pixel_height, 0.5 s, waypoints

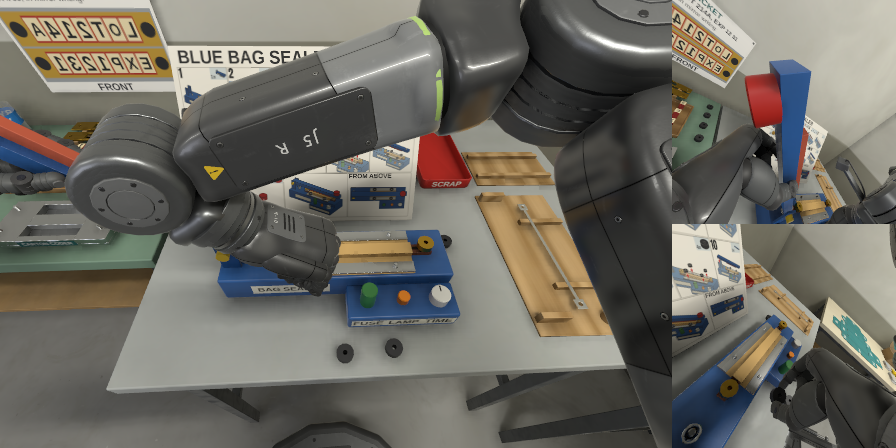R -34 331 190, -1 100 0, 99 1 14, 10, tips 15 28 124, 16 61 125, 7 45 63, -10 43 56, -22 42 51. L -290 203 246, 98 17 4, 4 0 -100, 16, tips 15 -25 124, 15 -66 126, 6 -45 62, -10 -43 55, -22 -41 51. Base. Head -4 40. Camera 445, 1 77 64, 100 -2 0

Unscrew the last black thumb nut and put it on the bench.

R297310105499628500490t501511497i501490497m500500500r500500500l500500500 L060163243500500500485t502485497i502516496m500500500r500500500l500500500 B500500500
